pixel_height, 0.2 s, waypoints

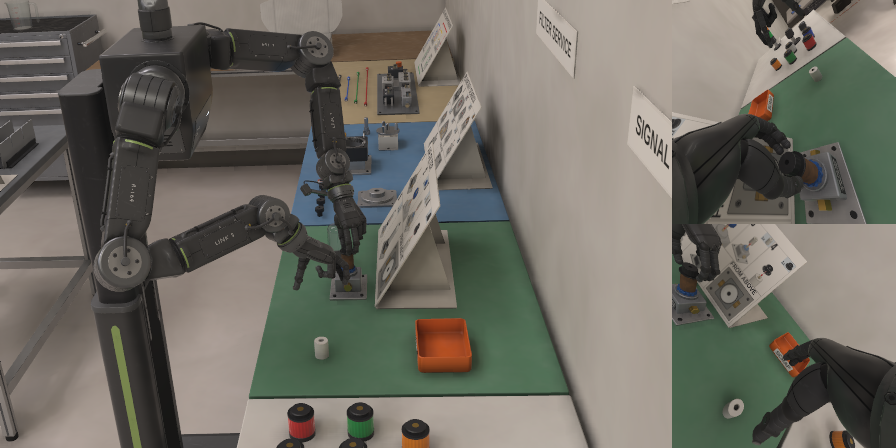R -73 820 1476, 0 100 0, 97 0 23, 81, tips 13 -11 103, 20 89 104, 5 90 105, -8 34 56, -18 33 50. L -17 886 1764, 1 100 0, -37 1 93, 37, tips 12 -14 104, 20 -64 105, 5 -64 105, -8 -34 55, -18 -33 50. Base. Camera 1002, -2 42 91, 100 5 0

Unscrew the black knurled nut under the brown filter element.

R319281182500500499500t500500500r500500500l500500500 L346245118500617501500i500500500m500500500r500500499l500500499 B501500500
